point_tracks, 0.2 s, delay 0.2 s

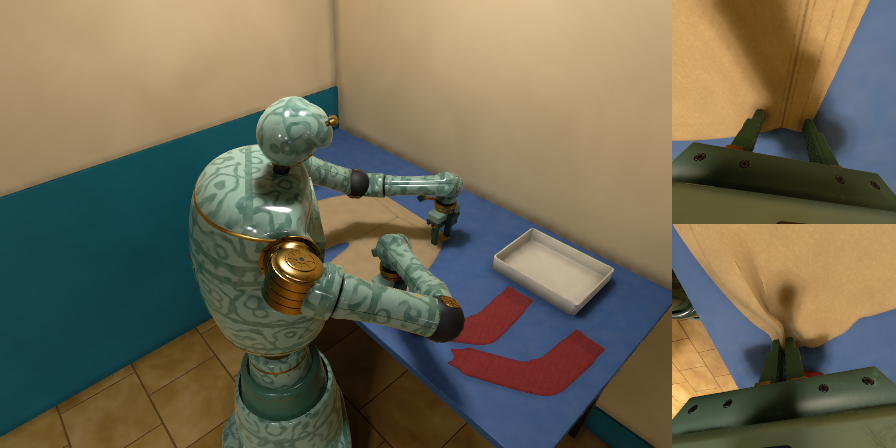R 154 229 1282, 2 79 61, 77 -40 50, 6. L 355 45 1512, 4 79 61, 77 -41 49, 54. Base. Camera 1778, -4 -80 -61
0: (391.0, 272.4, 1.209)
1: (385.4, 304.9, 1.276)
2: (391.8, 300.6, 1.289)
10: (443.6, 207.3, 1.440)
11: (446.6, 231.6, 1.530)
12: (432.4, 240.9, 1.494)
base: (0.000, 0.000, 0.000)

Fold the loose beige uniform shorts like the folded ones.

0: (394.5, 270.6, 1.217)
1: (388.8, 303.0, 1.283)
2: (395.3, 298.5, 1.296)
10: (443.8, 208.0, 1.441)
11: (445.9, 232.6, 1.531)
12: (432.8, 241.1, 1.497)
